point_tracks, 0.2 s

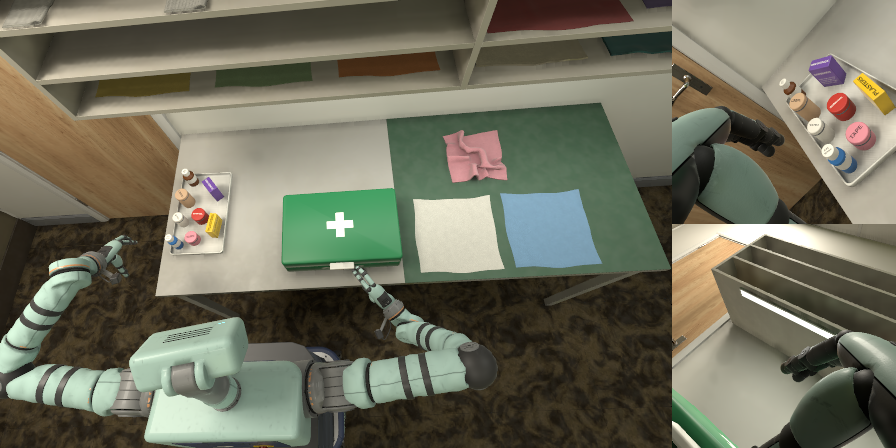R 75 170 1085, -55 -46 70, -34 -65 -68, 79, tips 13 -6 105, 18 84 106, 3 88 106. L -600 99 1032, 7 39 92, 3 92 -40, 81, tips 13 10 103, 18 -89 104, 3 -90 105. Base. Camera 1209, -7 -39 -92
0: (385.2, 302.7, 1.001)
1: (364.3, 287.1, 1.119)
2: (354.8, 269.5, 1.051)
3: (0.013, -0.006, 0.105)
4: (0.018, 0.084, 0.106)
5: (0.003, 0.088, 0.106)
10: (100.7, 243.0, 0.922)
11: (125.0, 274.0, 1.012)
12: (132.1, 240.9, 1.052)
13: (0.013, 0.010, 0.103)
14: (0.018, -0.089, 0.104)
15: (0.003, -0.090, 0.105)
base: (0.000, 0.000, 0.000)

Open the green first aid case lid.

0: (384.9, 303.9, 1.014)
1: (363.2, 286.8, 1.128)
2: (355.1, 270.9, 1.060)
3: (0.013, -0.003, 0.105)
4: (0.018, 0.084, 0.105)
5: (0.003, 0.085, 0.106)
10: (100.6, 243.0, 0.922)
11: (125.0, 274.0, 1.012)
12: (132.1, 240.9, 1.052)
